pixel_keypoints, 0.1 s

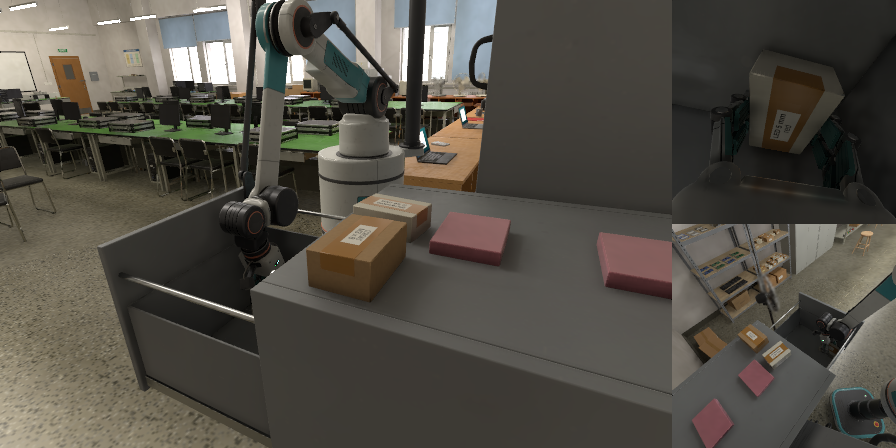R -144 176 969, 21 73 65, -88 -15 45, 79. Camera 569, -3 -92 -38

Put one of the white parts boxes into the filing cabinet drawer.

R427557501461613497425597505
